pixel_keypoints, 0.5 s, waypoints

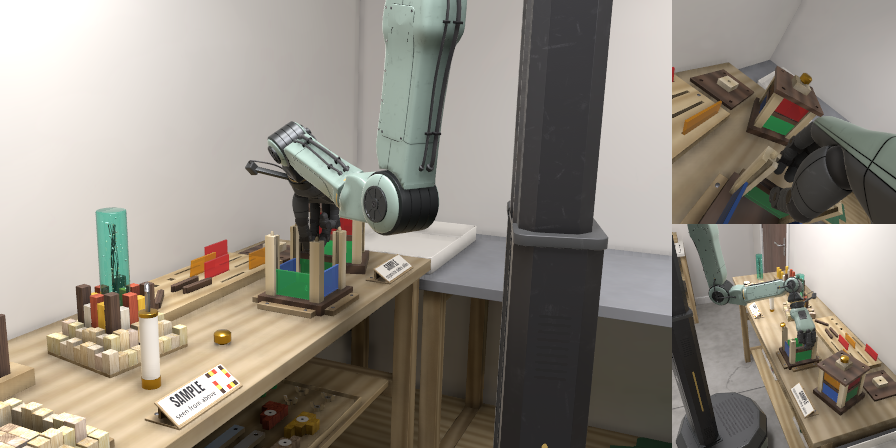R -51 39 1560, 0 97 24, 46 -21 86, 17, tips 20 39 148, 30 75 150, 8 76 149, -13 48 79. Base. Camera 467, 1 -98 -21

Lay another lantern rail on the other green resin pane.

R469376485466461482473456488t500498501i500500500m500499500r500500501 B500500500
